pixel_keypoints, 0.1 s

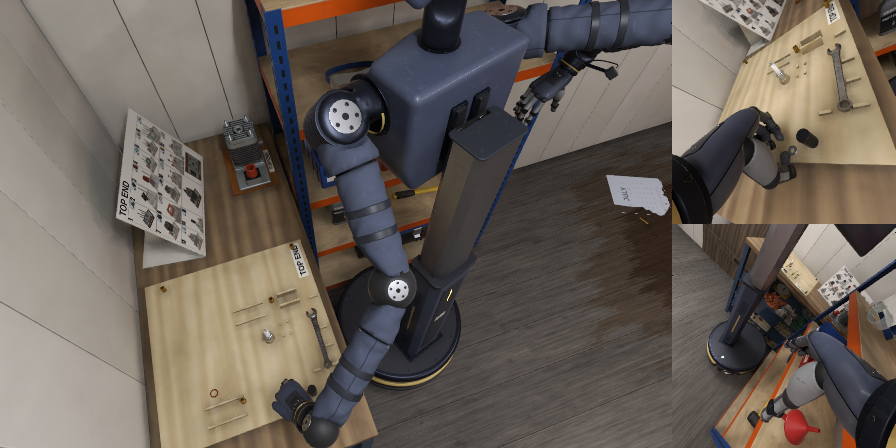R 601 -322 1260, 3 55 83, -88 41 -24, 96, tips 15 -12 123, 21 106 124, 4 106 125, -13 107 122, -28 104 102. L -89 435 1041, 2 54 84, 71 58 -39, 8, tips 17 -30 105, 18 -64 106, 6 -43 73, -10 -40 65, -21 -39 59. Base. Camera 1135, -4 -55 -83

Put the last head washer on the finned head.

R716287500t500500500i500500500m500500500r500500500 L459749519469773516459756518t500503502i500497502m500500501r500500501l500500501 B500500500
